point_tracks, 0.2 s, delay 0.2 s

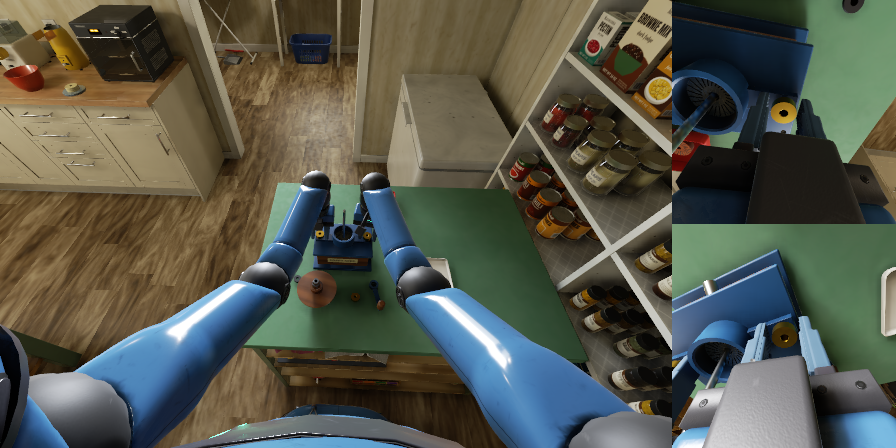R 104 36 925, 0 61 79, 97 19 -15, 35. L -53 33 930, 0 62 79, -100 -5 4, 35. Base. Camera 864, 0 -61 -79
0: (370.1, 210.6, 0.830)
1: (358.4, 232.4, 0.930)
2: (374.9, 235.7, 0.921)
10: (317.3, 209.2, 0.836)
11: (310.8, 232.6, 0.931)
12: (327.3, 233.5, 0.929)
base: (0.000, 0.000, 0.000)

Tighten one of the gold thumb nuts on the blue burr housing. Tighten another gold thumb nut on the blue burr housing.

0: (370.1, 211.3, 0.828)
1: (359.0, 237.5, 0.917)
2: (374.2, 231.9, 0.930)
10: (317.2, 209.7, 0.834)
11: (311.9, 237.3, 0.919)
12: (326.1, 229.8, 0.938)
